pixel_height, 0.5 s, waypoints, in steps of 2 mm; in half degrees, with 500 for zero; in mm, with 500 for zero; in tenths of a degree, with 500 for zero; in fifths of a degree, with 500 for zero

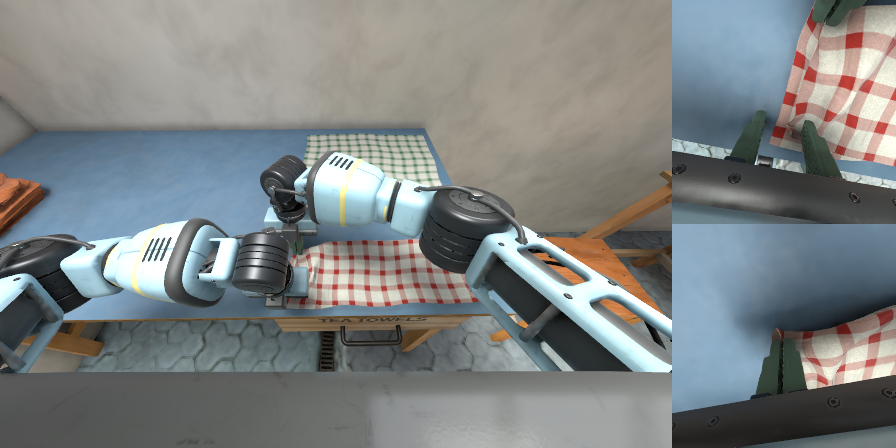R -98 487 303, 0 99 -14, 100 0 0, 2. L -110 488 189, -3 98 17, 100 3 1, 40. Base. Head 0 52. Camera 1305, 0 78 62, 100 0 0

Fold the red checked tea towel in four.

R297249407499500501498 L282293407500500492499 B500500500 E499499
